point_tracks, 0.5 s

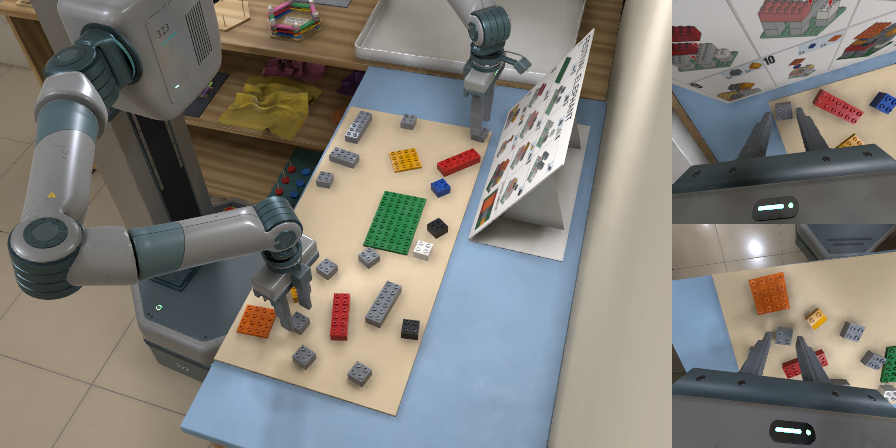R -75 168 1308, 8 65 76, 58 -65 50, 46. L 335 -235 1609, 9 65 76, -49 69 -54, 46. Camera 1142, -8 -65 -76
0: (286.5, 274.3, 1.217)
1: (284.4, 324.6, 1.292)
2: (305.5, 299.8, 1.324)
10: (483.3, 80.2, 1.518)
11: (474.0, 130.5, 1.591)
12: (484.6, 113.3, 1.626)

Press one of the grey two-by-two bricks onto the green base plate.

0: (288.4, 283.1, 1.236)
1: (286.3, 332.2, 1.311)
2: (306.8, 307.4, 1.344)
10: (483.3, 80.3, 1.518)
11: (473.9, 130.5, 1.591)
12: (484.6, 113.3, 1.626)
